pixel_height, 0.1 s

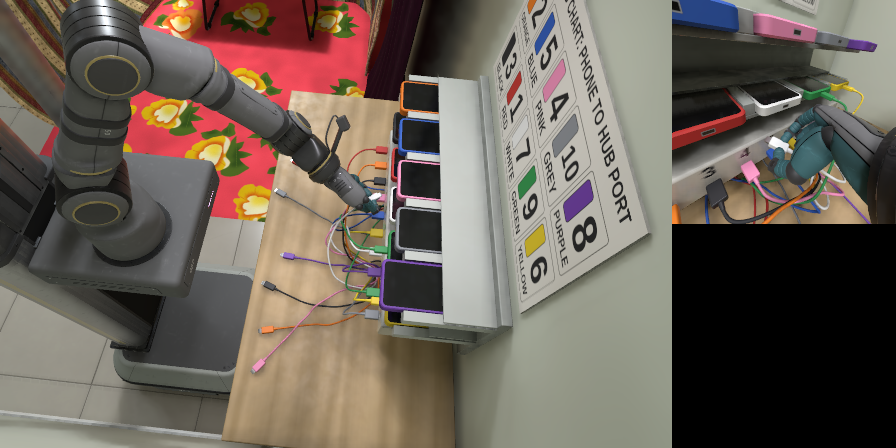R 103 714 425, 59 78 19, 39 -7 -92, 3, tips 15 27 91, 15 47 91, 6 37 53. Base. Camera 832, 4 89 46, 100 -4 0

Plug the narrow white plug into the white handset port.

R371202126503536503497t502507497i501493496m500500500 B500500500
